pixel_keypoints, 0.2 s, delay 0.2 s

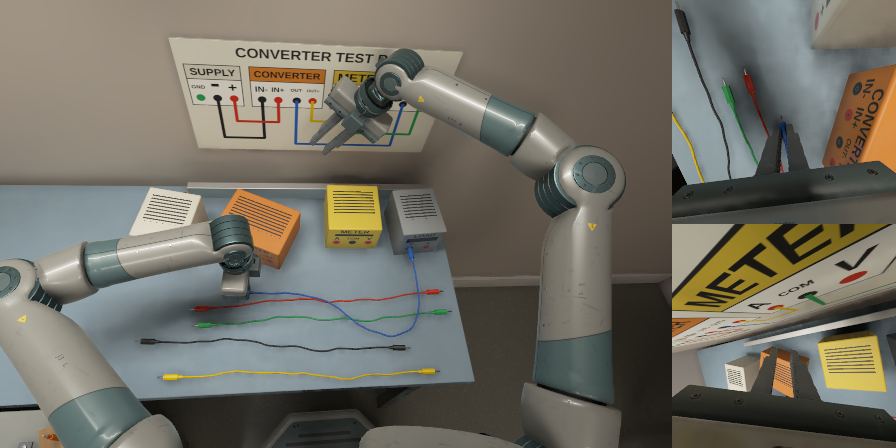R -32 -178 909, -55 31 78, 76 56 32, 23. L -213 157 956, -10 51 86, 1 -86 51, 10. Base. Camera 931, 10 -51 -85

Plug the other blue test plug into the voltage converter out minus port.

R516338500 L402562485409589484407601489 B500500500
